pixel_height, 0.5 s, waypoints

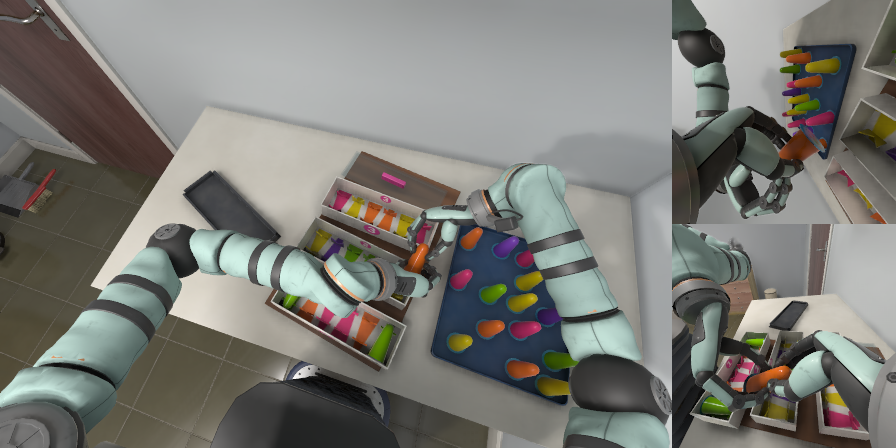R 134 551 197, -37 69 -62, -78 14 62, 16, tips 13 25 104, 17 53 105, 4 55 105. L 123 571 171, 30 71 64, -91 1 42, 26, tips 13 -19 104, 17 -57 105, 3 -57 105. Base. Camera 760, -4 91 42, 100 5 0

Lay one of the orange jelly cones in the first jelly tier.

R421250210500500500505t500497500i500503500m500503500 L414267190500500500482t501488497i500507498m500504498 B500500500
